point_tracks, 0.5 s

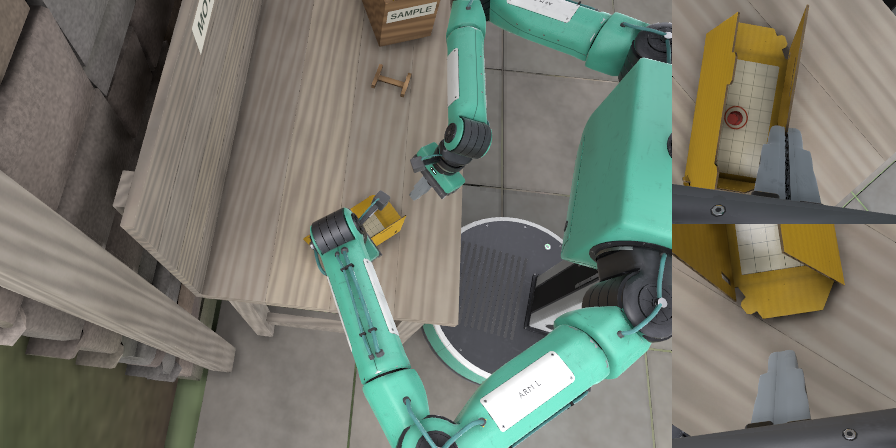R 184 -69 1186, -36 48 80, -56 -80 22, 0. L 63 35 1077, 29 9 95, 55 80 -25, 1. Base. Camera 1154, 2 -35 -94
0: (443.2, 162.7, 1.090)
1: (417.9, 196.2, 1.183)
2: (412.7, 189.4, 1.188)
10: (349.6, 236.2, 0.963)
11: (367.9, 244.1, 1.075)
12: (362.2, 235.9, 1.080)
base: (0.000, 0.000, 0.000)

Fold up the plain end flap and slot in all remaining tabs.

0: (437.8, 164.8, 1.104)
1: (415.2, 199.4, 1.196)
2: (410.0, 192.8, 1.202)
10: (345.1, 239.1, 0.958)
11: (365.7, 245.0, 1.069)
12: (360.2, 237.1, 1.074)
